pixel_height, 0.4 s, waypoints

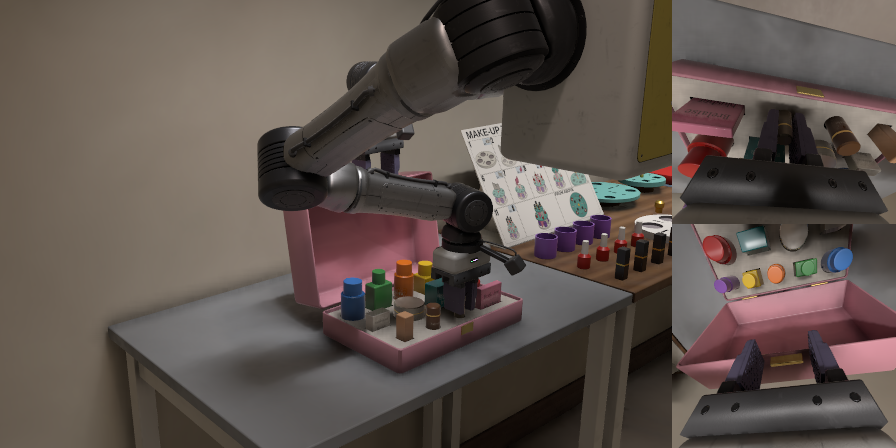R 71 322 1334, 4 100 -5, -77 0 -64, 56. L 209 516 1201, 0 100 1, -77 0 -64, 17. Base. Camera 580, 0 29 96, 100 1 0

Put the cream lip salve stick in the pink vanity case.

R376176258500500500460 L459302064500500500515 B500500500
